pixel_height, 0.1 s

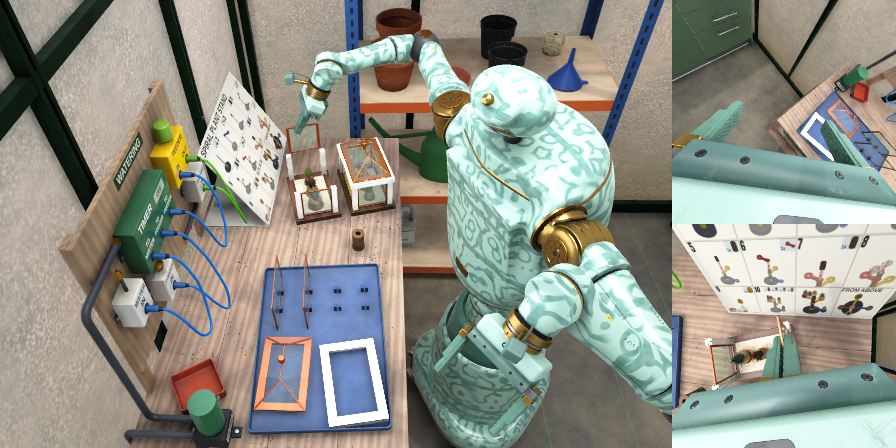R -162 950 1343, -49 87 -10, -21 0 98, 2. L 164 792 404, -56 77 -30, -58 -11 81, 110. Base. Camera 1154, -4 71 70, 100 5 0

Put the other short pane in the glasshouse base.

R298130196500500500498 L469393363 B500500500
